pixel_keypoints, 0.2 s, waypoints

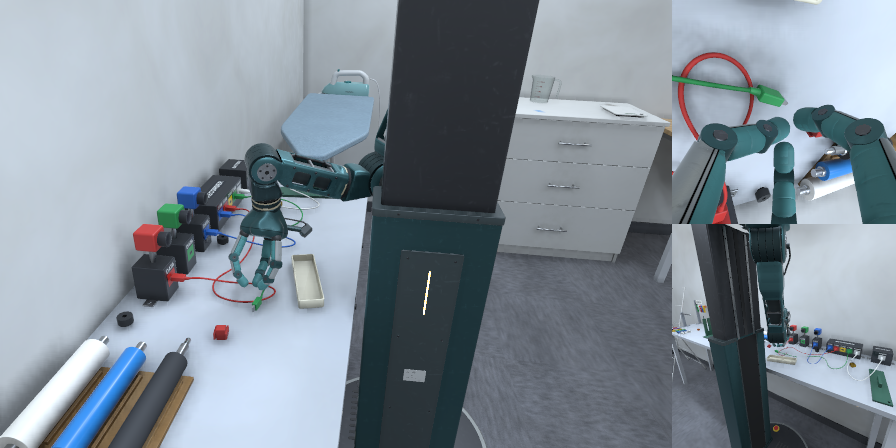R -164 118 955, -15 99 -6, -14 -8 -99, 14, tips 0 -4 150, 16 9 152, -20 12 152. Base. Camera 596, 4 -89 -45

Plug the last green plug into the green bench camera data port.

R423512510417595514410597509t500500500i500500500m500500500 B500500500
